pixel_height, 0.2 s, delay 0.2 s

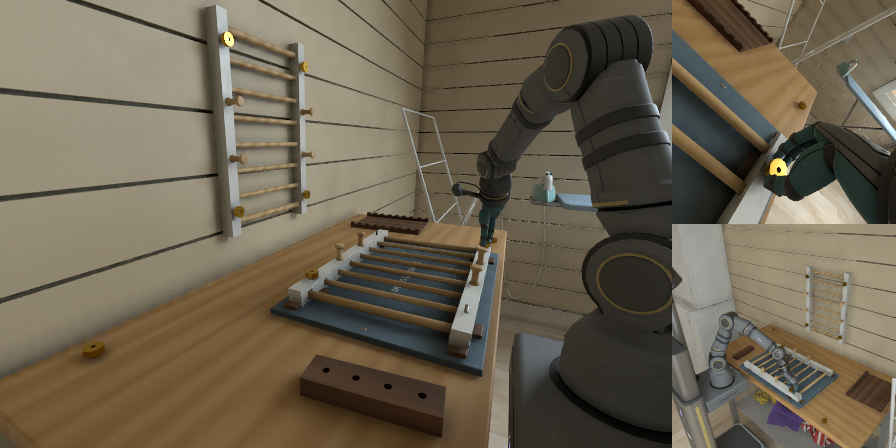R 378 245 797, -7 99 -11, 52 13 84, 19, tips 13 22 104, 20 53 105, 5 54 105. Base. Camera 309, 0 24 97, 100 0 0

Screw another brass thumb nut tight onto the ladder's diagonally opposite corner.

R483242062500603499485t500519494i499492498m500490495
